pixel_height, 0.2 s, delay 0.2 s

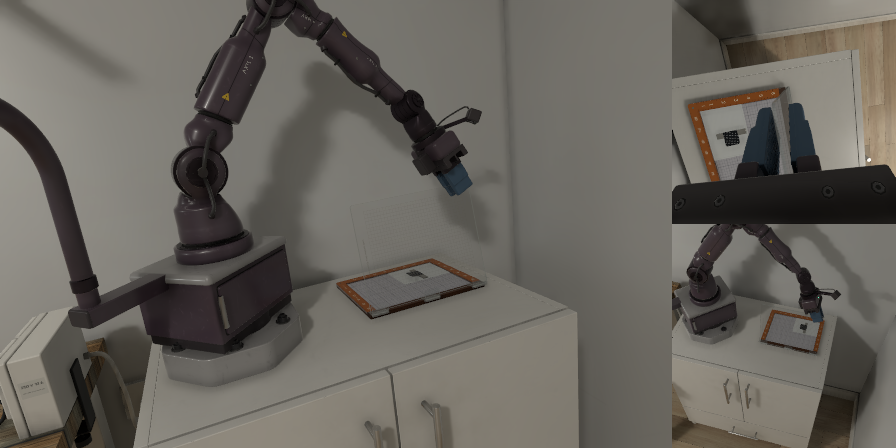R 221 148 833, 46 89 -2, 32 -19 -93, 13. Camera 358, -3 22 97, 99 14 0

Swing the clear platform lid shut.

R443196181488501499539
